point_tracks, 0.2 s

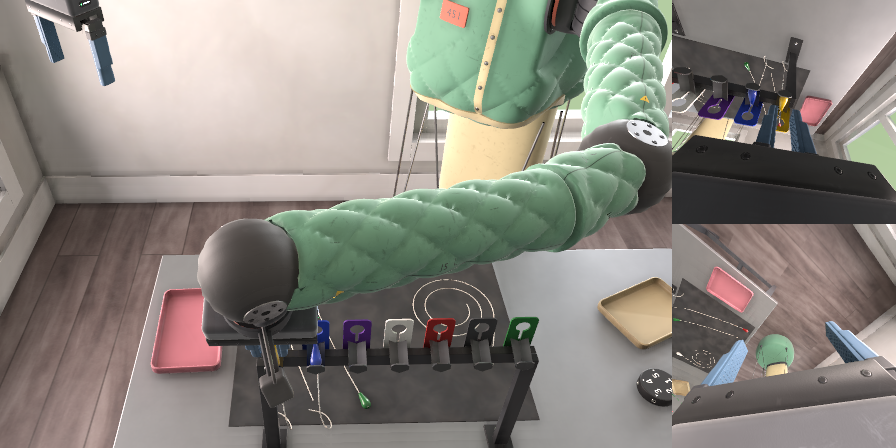R -382 -239 919, -1 75 67, -81 -40 43, 110. L -76 139 705, -2 48 88, -100 1 -3, 19. Camera 840, 1 -75 -67
0: (55.5, -17.7, 0.839)
1: (107.3, 75.9, 0.891)
2: (52.5, 51.2, 0.947)
10: (258.8, 306.8, 0.600)
11: (251.4, 344.9, 0.705)
12: (285.2, 344.2, 0.706)

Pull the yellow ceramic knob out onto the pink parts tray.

0: (55.3, -17.6, 0.839)
1: (107.2, 76.0, 0.891)
2: (52.4, 51.2, 0.947)
10: (262.8, 314.6, 0.616)
11: (255.0, 350.5, 0.720)
12: (288.0, 349.9, 0.721)
